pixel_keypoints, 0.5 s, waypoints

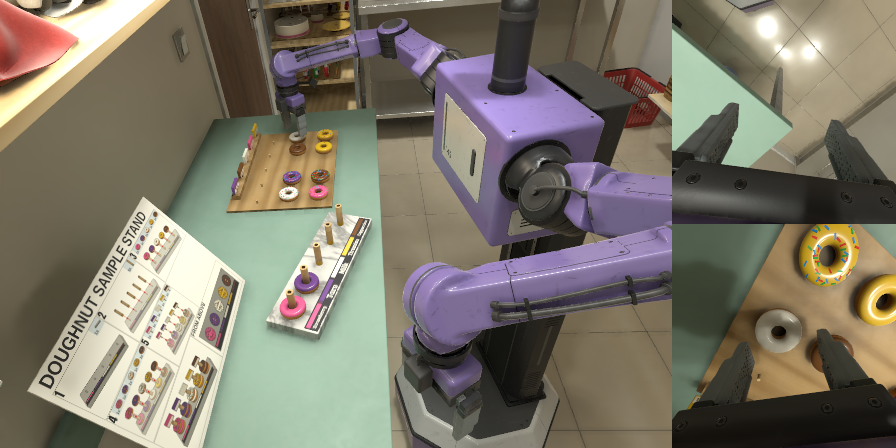R -135 -317 1497, 10 76 64, 66 43 -62, 70. L 141 243 634, 10 75 65, 50 52 -69, 94. Base. Camera 780, -10 -75 -65

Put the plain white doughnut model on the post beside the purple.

R455320521453362520470375521 L603684500 B500500500
